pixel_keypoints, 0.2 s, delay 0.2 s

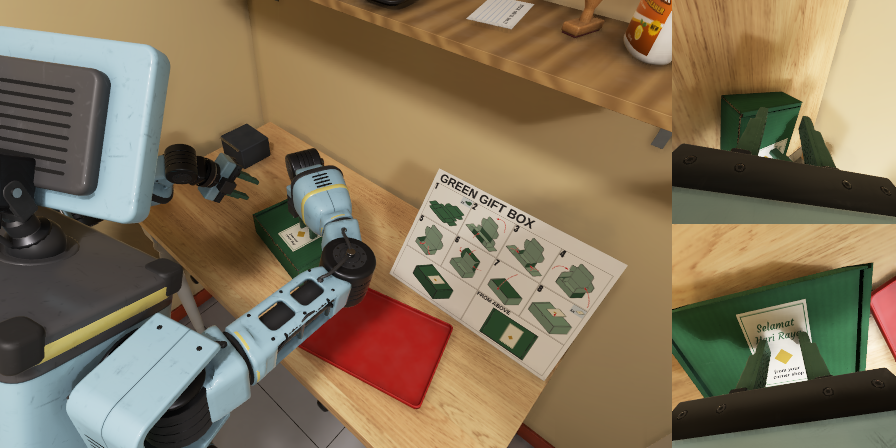R -72 12 1118, 0 68 73, 58 59 -56, 36. L -230 -94 1133, 57 19 80, 59 -78 -23, 40. Base. Camera 902, 0 -69 -72

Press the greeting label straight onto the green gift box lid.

R464456490460496493474518489 L375387527414404530398432524 B500500500
